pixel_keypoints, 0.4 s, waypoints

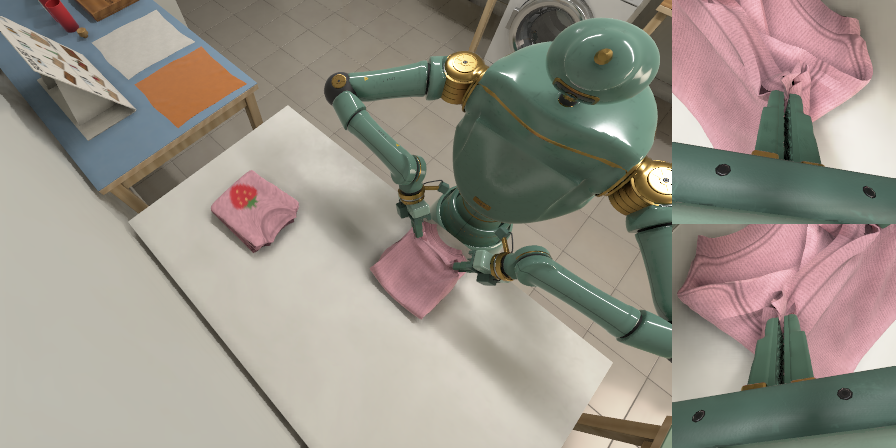R 239 24 950, 27 78 57, 21 53 -82, 3. L 343 120 905, -46 13 88, 83 41 37, 3. Base. Camera 948, -2 -42 -91

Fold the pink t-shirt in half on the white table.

R575459503580507499581512507 L661561503624564501620561505 B500500500
